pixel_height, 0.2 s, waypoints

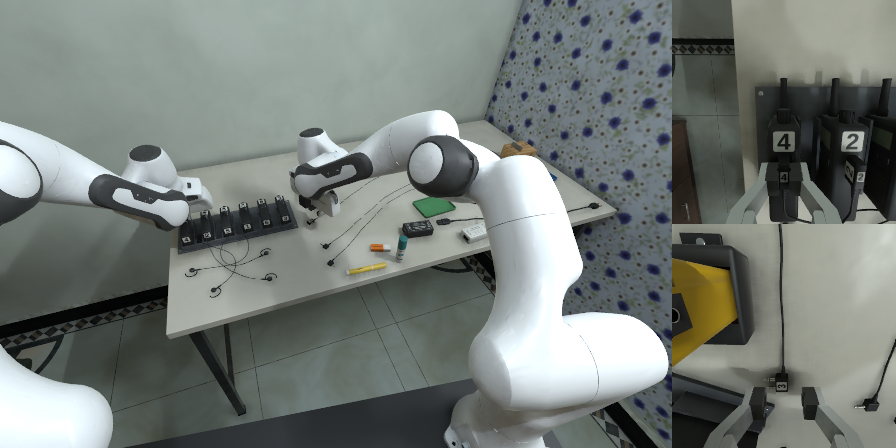R -69 714 828, 0 100 0, 70 0 -71, 30. L -474 681 753, -7 97 25, 95 -1 32, 8. Camera 760, 0 68 73, 100 0 0

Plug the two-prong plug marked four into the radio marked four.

R314209046500500500500 L182216081500500500492
